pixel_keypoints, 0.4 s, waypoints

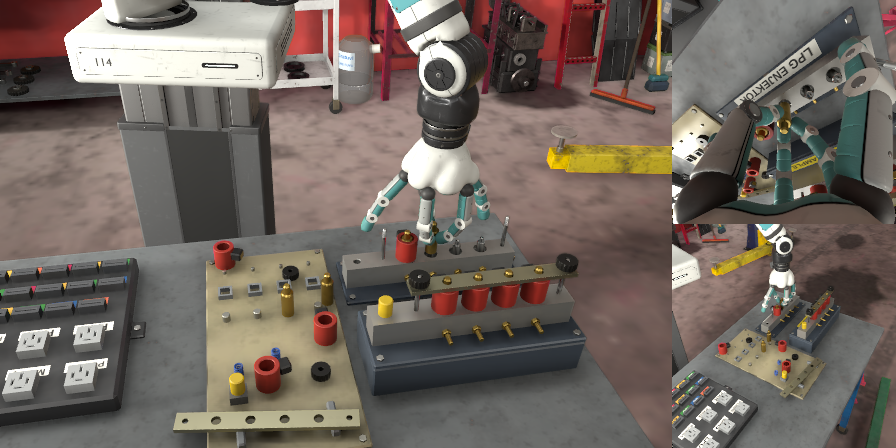R 142 9 905, -1 82 58, 18 57 -80, 13, tips 0 -14 146, 89 -29 144, 9 12 146, -9 12 147, -91 -30 145. Camera 1477, 1 -82 -58

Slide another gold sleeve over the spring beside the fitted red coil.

R603409506593509499596520511t500500500i500500501m500499500r500500500l500500500
